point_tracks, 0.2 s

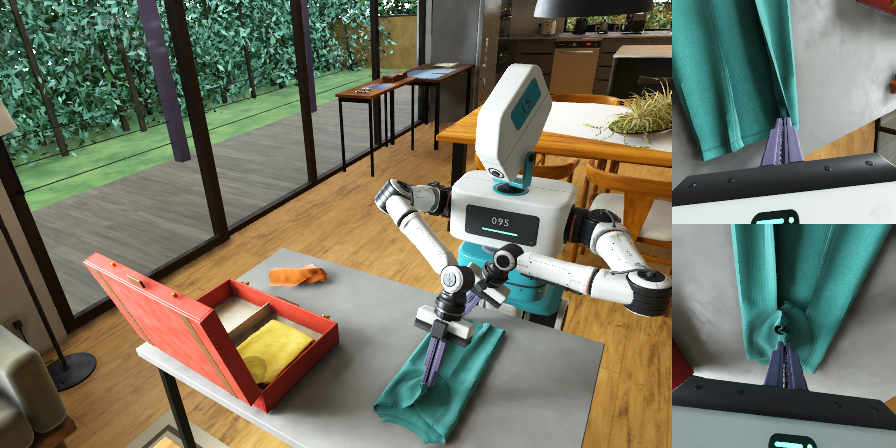R 224 375 1093, -23 96 17, 81 28 -51, 4. L 359 264 1329, -33 69 64, -76 -60 25, 3. Base. Camera 1672, -7 -89 -45
0: (441.0, 332.7, 1.073)
1: (423.2, 376.1, 1.099)
2: (432.2, 380.5, 1.087)
10: (479.2, 288.5, 1.252)
11: (454.0, 310.5, 1.332)
12: (460.5, 315.6, 1.326)
base: (0.000, 0.000, 0.000)

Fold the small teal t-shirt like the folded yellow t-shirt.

0: (441.6, 335.4, 1.077)
1: (423.9, 378.7, 1.102)
2: (433.0, 383.3, 1.090)
10: (480.5, 290.3, 1.252)
11: (454.2, 311.3, 1.333)
12: (460.9, 316.7, 1.327)
